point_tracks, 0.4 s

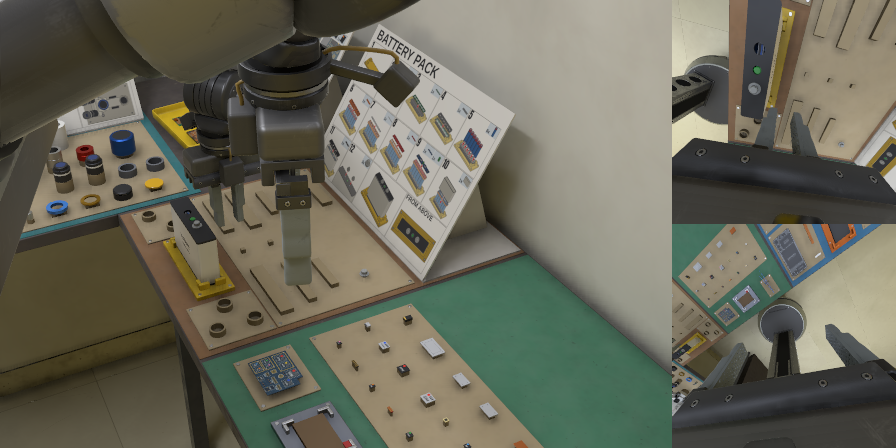R -36 2 740, 1 83 55, 10 55 -83, 110. L -167 -14 1391, 2 83 55, 89 -26 37, 20. Base. Camera 868, -1 -83 -55
0: (285.5, 92.9, 0.674)
1: (287.5, 185.1, 0.794)
2: (297.2, 272.2, 0.686)
10: (221.0, 145.8, 1.325)
11: (239.9, 210.5, 1.399)
12: (215.5, 217.2, 1.384)
base: (0.000, 0.000, 0.000)

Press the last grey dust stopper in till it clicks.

0: (286.8, 93.3, 0.674)
1: (288.5, 185.5, 0.794)
2: (298.3, 272.6, 0.686)
10: (291.0, 166.9, 1.340)
11: (306.0, 229.7, 1.414)
12: (282.6, 236.6, 1.399)
